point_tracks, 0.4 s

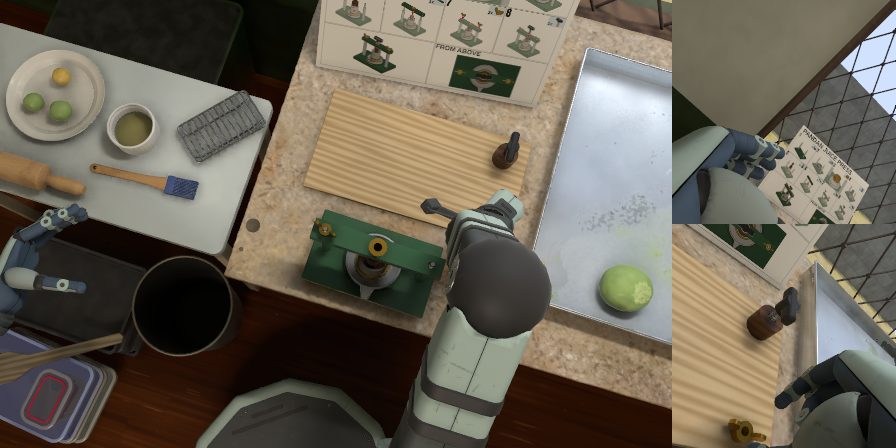R 251 -8 1040, -3 27 96, 71 -67 21, 20, tips 12 17 104, 13 63 105, 6 36 62, -8 34 55. L -316 30 755, 98 -20 0, 19 92 -34, 81, tips 13 10 103, 18 -89 104, 3 -89 105, -11 -90 102. Base. Camera 1093, 0 -22 -98
0: (506.7, 195.1, 0.924)
1: (477.8, 226.1, 1.035)
2: (493.4, 210.0, 1.044)
3: (0.012, 0.017, 0.104)
4: (0.013, 0.063, 0.105)
5: (0.006, 0.036, 0.062)
6: (-0.008, 0.034, 0.055)
10: (-22.6, 267.5, 0.755)
11: (76.3, 287.5, 0.738)
12: (72.3, 209.8, 0.772)
13: (0.013, 0.010, 0.103)
14: (0.018, -0.089, 0.104)
15: (0.003, -0.089, 0.105)
16: (-0.011, -0.090, 0.102)
base: (0.000, 0.000, 0.000)

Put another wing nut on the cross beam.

0: (514.4, 198.0, 0.940)
1: (485.8, 228.4, 1.051)
2: (500.1, 211.3, 1.060)
4: (0.013, 0.062, 0.105)
5: (0.005, 0.036, 0.062)
10: (-22.4, 267.4, 0.756)
11: (76.5, 287.3, 0.739)
12: (72.5, 209.6, 0.772)
